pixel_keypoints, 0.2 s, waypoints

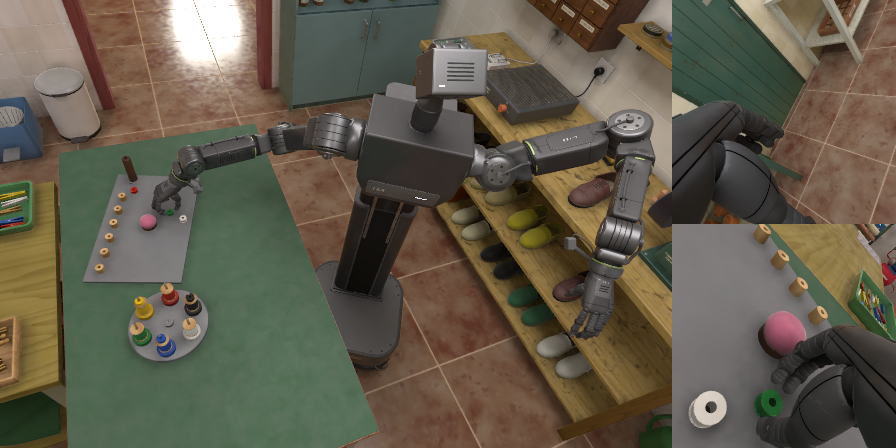R -532 -46 1370, -13 59 80, -89 29 -36, 29, tips 12 19 104, 20 60 105, 5 60 105, -8 34 56, -18 33 50. L 533 201 969, -12 59 79, 18 -77 61, 81, tips 13 10 103, 18 -89 104, 3 -90 105, -11 -90 102, -24 -88 86. Base. Camera 1156, 12 -60 -79

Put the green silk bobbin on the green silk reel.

R328443506341477504328482507t500500500m500500500r500501499l501500500 B500500500
